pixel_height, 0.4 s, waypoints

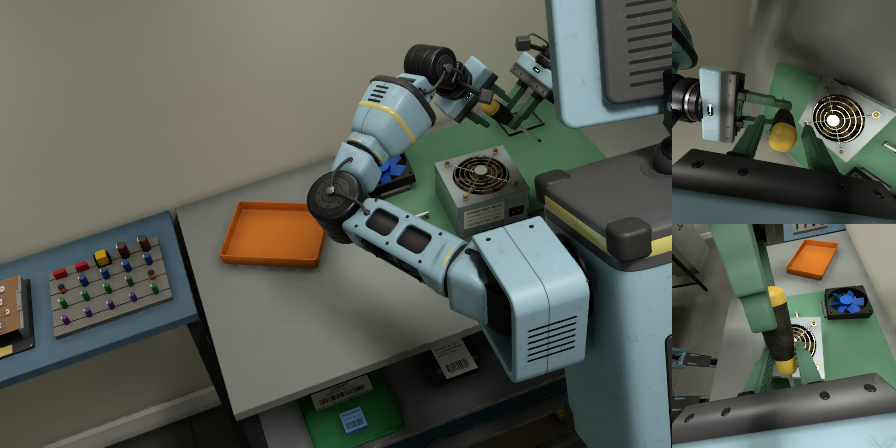R 221 1004 1231, -64 70 -32, -45 -1 89, 30. L 186 960 1208, 59 76 28, -69 65 -32, 52. Base. Camera 1235, -9 71 69, 99 13 0

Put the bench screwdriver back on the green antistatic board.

R508117230500500500470 L482101304500499500500 B500500500
